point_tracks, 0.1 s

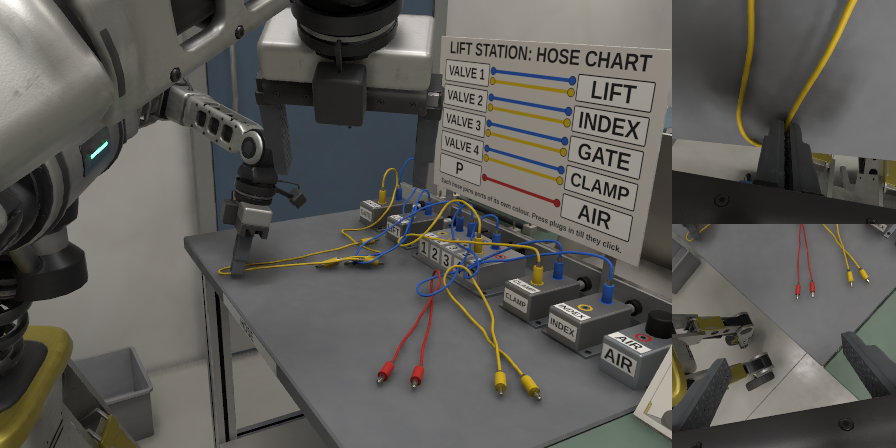R 12 -49 483, 4 63 77, 99 10 -13, 100. L -168 73 1036, -24 94 24, 32 31 -89, 3. Base. Camera 431, 0 -94 -33
0: (346.4, 29.1, 0.390)
1: (276.4, 154.8, 0.491)
2: (425.3, 168.2, 0.475)
10: (251.5, 199.4, 1.007)
11: (237.9, 268.5, 1.026)
12: (235.6, 263.4, 1.046)
base: (0.000, 0.000, 0.000)

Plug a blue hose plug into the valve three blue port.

0: (346.3, 29.0, 0.390)
1: (276.4, 154.7, 0.491)
2: (425.2, 168.1, 0.475)
10: (252.4, 200.1, 1.003)
11: (238.6, 269.1, 1.023)
12: (236.5, 264.7, 1.041)
